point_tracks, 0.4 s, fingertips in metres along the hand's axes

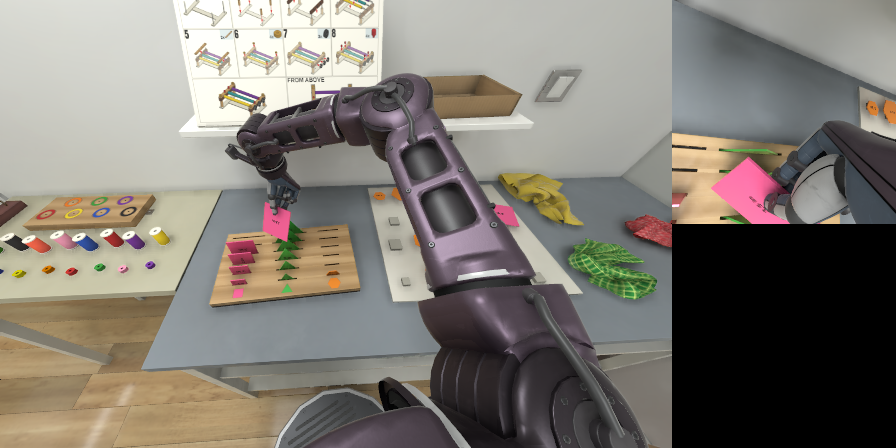R -149 -37 580, -19 91 38, 43 -27 86, 0, tips 12 28 104, 19 40 105, 4 39 104, -9 36 48, -19 35 44. Base. Head -28 47. Camera 556, 0 -68 -73
0: (282.1, 161.9, 0.535)
1: (274.9, 209.5, 0.571)
2: (279.9, 207.9, 0.589)
3 thumb: (0.012, 0.028, 0.104)
4 index: (0.019, 0.040, 0.105)
5 middle: (0.004, 0.039, 0.104)
6 ring: (-0.009, 0.036, 0.048)
7 little: (-0.019, 0.035, 0.044)
base: (0.000, 0.000, 0.000)
head: (-0.489, 0.819)

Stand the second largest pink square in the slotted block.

0: (250.9, 161.7, 0.540)
1: (253.9, 209.3, 0.583)
2: (257.7, 206.6, 0.600)
3 thumb: (0.013, 0.036, 0.101)
4 index: (0.020, 0.040, 0.105)
5 middle: (0.004, 0.036, 0.102)
7 little: (-0.018, 0.034, 0.044)
head: (-0.491, 0.819)
